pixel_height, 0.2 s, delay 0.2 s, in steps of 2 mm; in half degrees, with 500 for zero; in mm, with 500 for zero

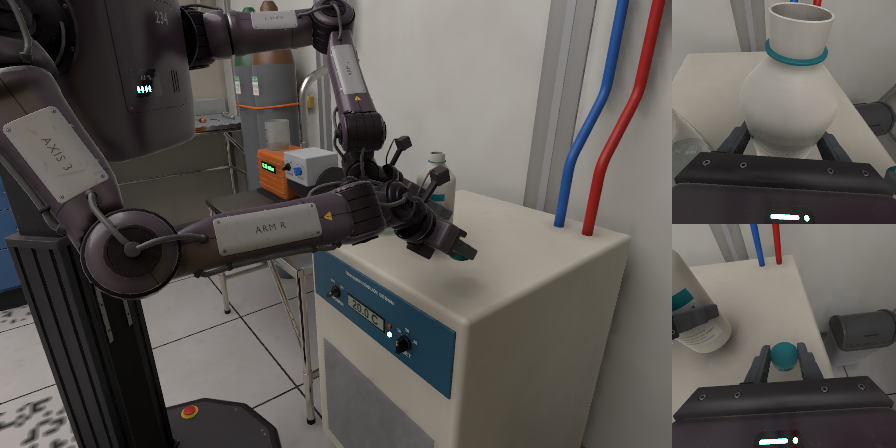R 218 323 687, 71 57 42, 51 0 -86, 36. L 208 301 860, 80 53 29, 33 1 -94, 82. Camera 1184, -1 36 93, 100 3 0

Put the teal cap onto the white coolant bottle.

R439220460501493500465 L424214442499532500490
